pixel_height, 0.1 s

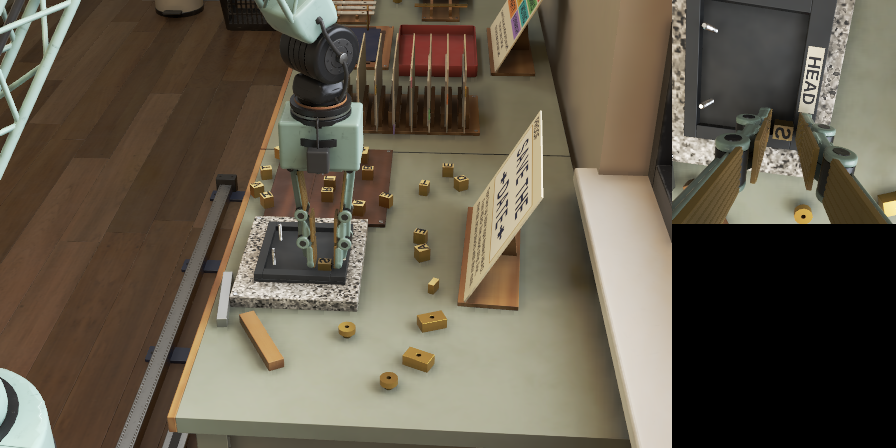R -36 867 1367, 0 100 0, 100 0 -10, 29. Base. Camera 923, -1 51 86, 100 2 0

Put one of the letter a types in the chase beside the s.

R324247061 B500500500
